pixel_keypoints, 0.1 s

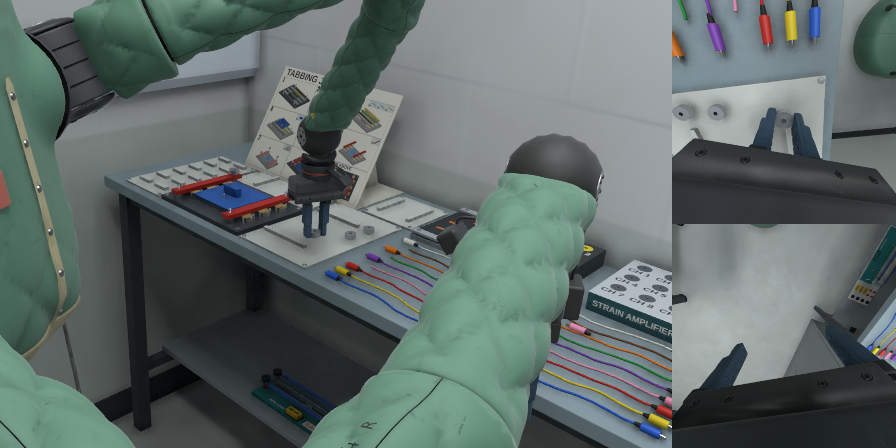R 186 153 759, -6 92 39, 19 -38 91, 110. L -44 13 1554, -5 92 39, -89 13 -43, 23. Base. Camera 1500, 5 -92 -39

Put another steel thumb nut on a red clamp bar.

R698566499 L466401507459484505469478508 B500500500
